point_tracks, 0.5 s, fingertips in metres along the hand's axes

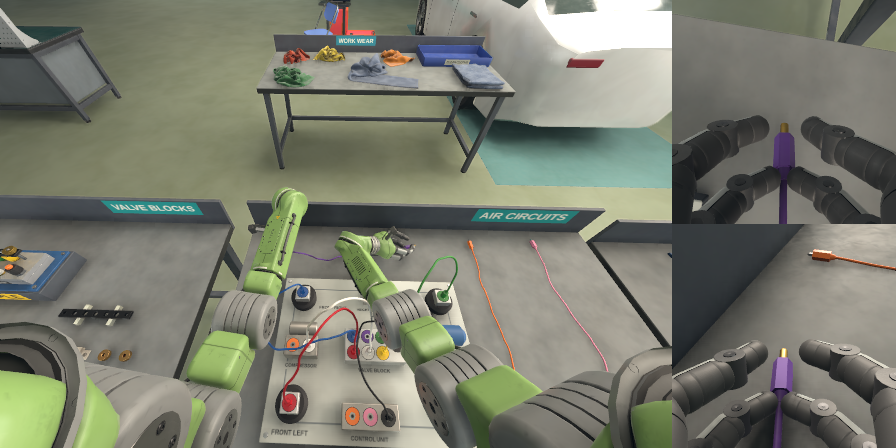R 255 79 896, 85 5 53, 33 74 -59, 19, tips 19 -17 147, 18 18 147, -18 5 144, -18 -12 147. L -221 101 832, -39 61 69, -12 -77 62, 19, tips 18 18 147, 18 -17 146, -18 -9 146, -18 10 146. Base. Camera 783, 0 -63 -78
0: (380.1, 244.3, 0.833)
1: (402.1, 240.3, 0.908)
2: (407.4, 248.7, 0.884)
3 thumb: (0.019, -0.017, 0.147)
4 index: (0.018, 0.018, 0.147)
5 middle: (-0.018, 0.005, 0.144)
6 ring: (-0.018, -0.012, 0.147)
10: (277.9, 231.7, 0.750)
11: (270.2, 247.7, 0.844)
12: (269.6, 257.5, 0.820)
13 thumb: (0.018, 0.018, 0.147)
14 index: (0.018, -0.017, 0.146)
15 middle: (-0.018, -0.009, 0.146)
16 ring: (-0.018, 0.010, 0.146)
base: (0.000, 0.000, 0.000)

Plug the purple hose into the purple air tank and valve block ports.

0: (380.5, 242.8, 0.826)
1: (402.8, 238.9, 0.900)
2: (408.0, 247.3, 0.877)
5 middle: (-0.018, -0.011, 0.136)
6 ring: (-0.018, 0.003, 0.141)
10: (277.9, 231.8, 0.749)
11: (270.2, 247.8, 0.844)
12: (269.7, 257.4, 0.820)
13 thumb: (0.018, 0.018, 0.146)
15 middle: (-0.017, 0.001, 0.142)
16 ring: (-0.020, 0.000, 0.142)
